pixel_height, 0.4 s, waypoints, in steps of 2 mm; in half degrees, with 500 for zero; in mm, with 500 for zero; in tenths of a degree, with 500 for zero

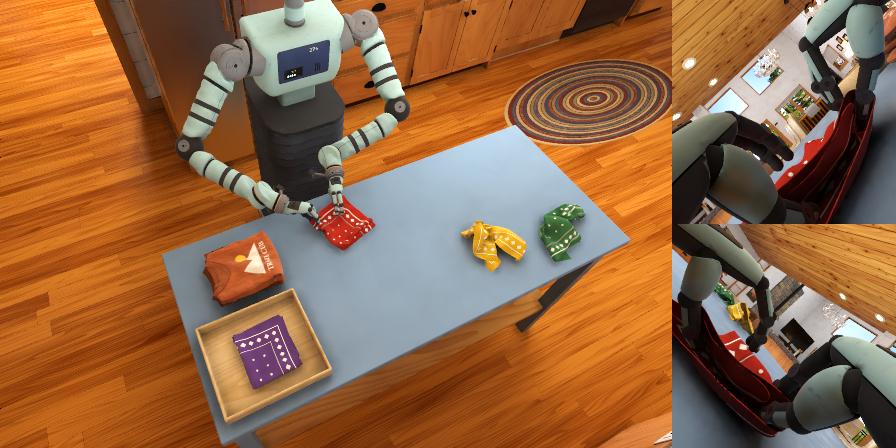R -30 1225 852, 59 79 -19, 75 -62 -24, 0, tips 13 30 106, 20 42 106, 3 42 106. L 40 1228 899, 13 75 -65, -13 66 74, 42, tips 13 -12 104, 18 -66 105, 3 -67 106. Base. Camera 2098, 2 82 57, 100 -3 0

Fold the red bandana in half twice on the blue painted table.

R316221435t501517494i498490497m501495497 L336210435500500500509t501508500i500500500m500500500 B500500500
